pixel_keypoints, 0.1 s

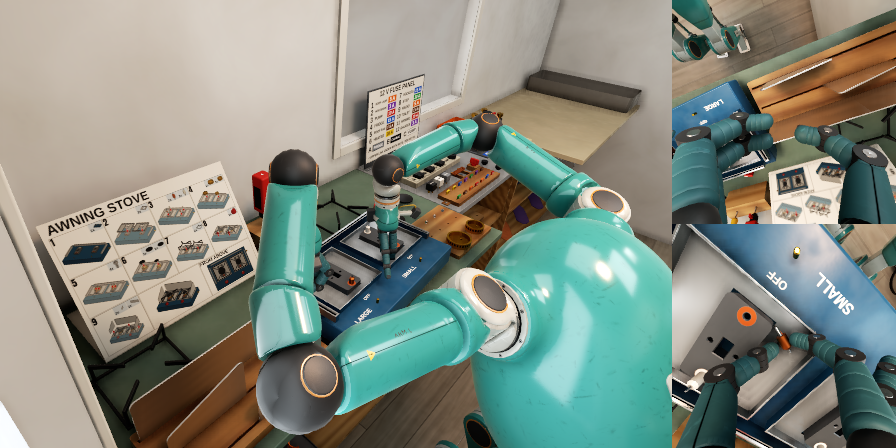R 124 72 1118, 3 83 56, 10 56 -82, 56, tips 0 -14 145, 12 14 145, -12 104 128. L -72 122 767, -5 83 55, -90 20 -38, 20, tips 0 19 129, 12 -18 131, -12 -18 131. Base. Camera 752, 5 -83 -55

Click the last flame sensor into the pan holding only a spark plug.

R549482500544528498550553503t500498500i500495498m500501499 L458519500446607499470596501t500500500i500500500m500500500
